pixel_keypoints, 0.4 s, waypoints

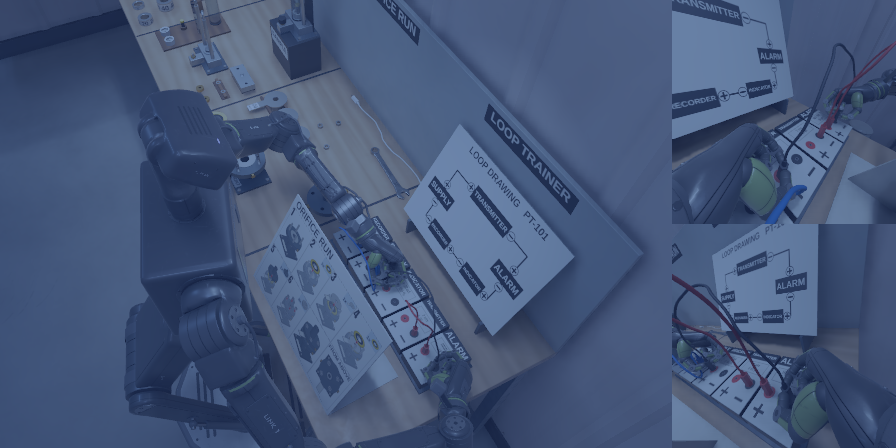R 225 317 1276, -45 -18 88, 80 -51 31, 0, tips 18 36 105, 19 58 107, 7 45 62, -10 43 55, -22 42 51. L 129 161 1388, -1 99 17, -100 -3 8, 2, tips 18 -34 107, 19 -57 109, 6 -45 63, -11 -43 56, -22 -42 51. Base. Camera 1294, -1 -57 -82

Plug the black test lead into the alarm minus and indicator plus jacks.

R627737508591707508595703506t501522488i505477482m500500500r500499500l500500500 L550528506545597506551598507t504474482i506525480m500500500r500500500l500500500 B500500500
